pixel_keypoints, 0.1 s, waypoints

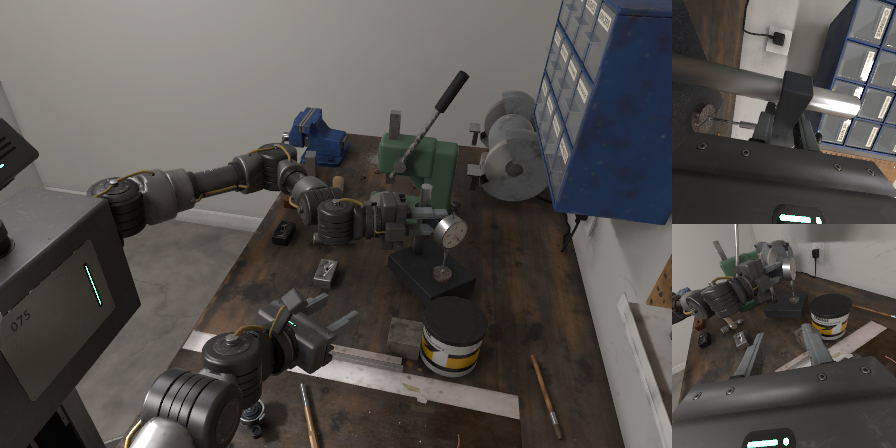R 0 135 744, 61 -22 76, 78 37 -51, 49. L 207 -6 953, 100 -1 4, 2 -81 -59, 25. Camera 721, 0 -81 -58

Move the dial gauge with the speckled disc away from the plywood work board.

R443674497480612497514643497 L545493491605483504603496489
